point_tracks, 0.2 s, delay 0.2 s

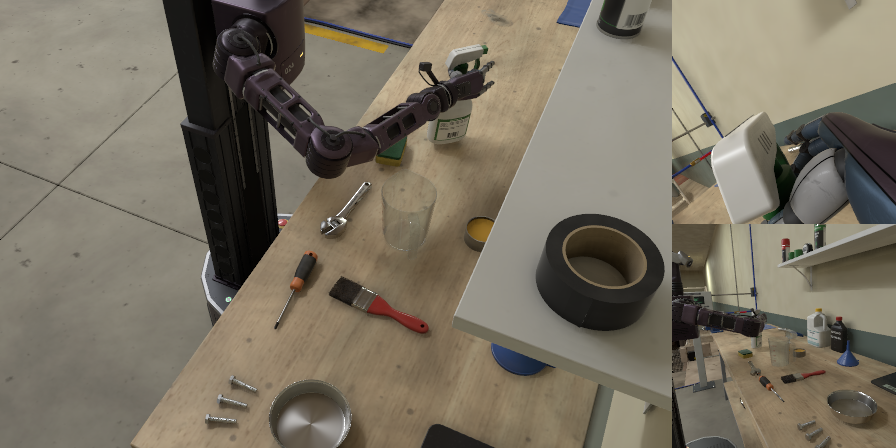R 323 -375 1617, 21 -57 79, 96 -2 -27, 56, tips 9 -8 103, 18 89 104, 4 33 86, -8 32 88, -24 88 86. Camera 1187, -1 -66 -75
0: (467.0, 87.4, 1.522)
1: (453.8, 67.9, 1.627)
2: (486.0, 65.4, 1.607)
3: (0.009, -0.008, 0.103)
4: (0.018, 0.089, 0.104)
5: (0.004, 0.033, 0.086)
6: (-0.008, 0.032, 0.088)
7: (-0.024, 0.088, 0.086)

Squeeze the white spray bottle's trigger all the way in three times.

0: (466.6, 87.7, 1.520)
1: (456.5, 68.5, 1.624)
2: (482.3, 66.0, 1.607)
3: (0.013, 0.000, 0.105)
5: (0.003, 0.026, 0.078)
